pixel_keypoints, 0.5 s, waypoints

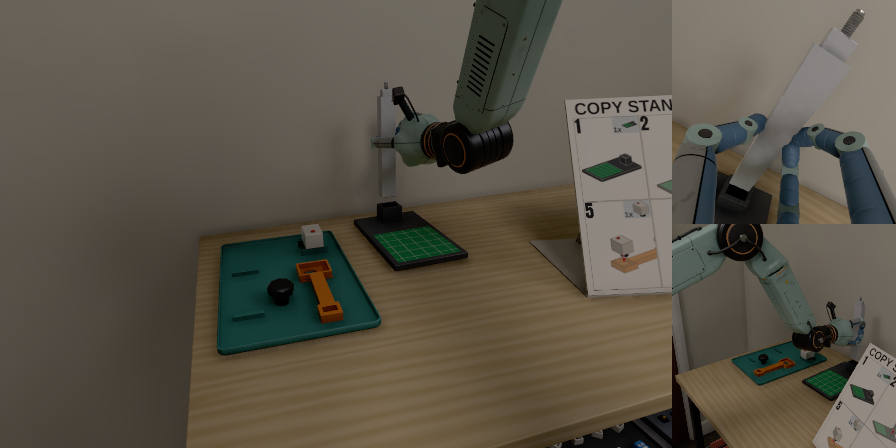R 110 -166 813, -34 -20 92, 93 -17 31, 22, tips 0 -28 147, 7 12 141, -7 12 141. Base. Camera 355, -4 -92 -39

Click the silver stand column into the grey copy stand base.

R590385507550380507562378501t500526488i489485490m512485490 B500500500
